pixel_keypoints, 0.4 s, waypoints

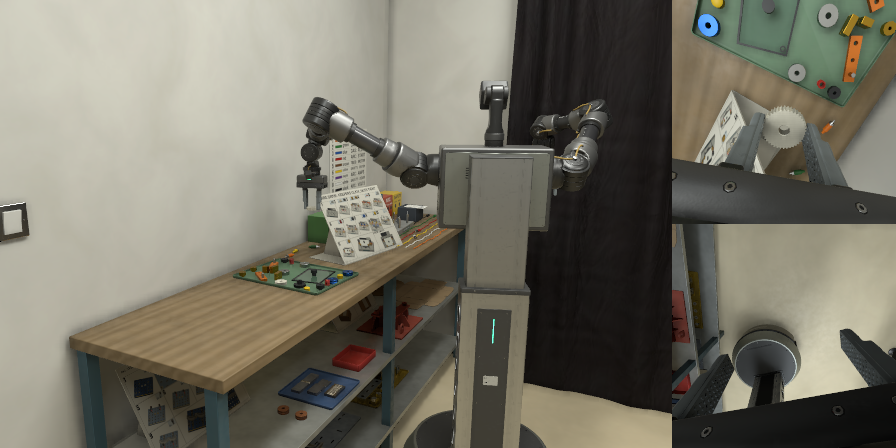R 875 -136 2377, 0 98 20, 99 3 -14, 110. L -92 -68 2139, 0 98 20, -94 -7 34, 40. Base. Camera 612, 0 -98 -20

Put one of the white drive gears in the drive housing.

R704410500686451500717452500 L473399529471443526477444532 B500500500
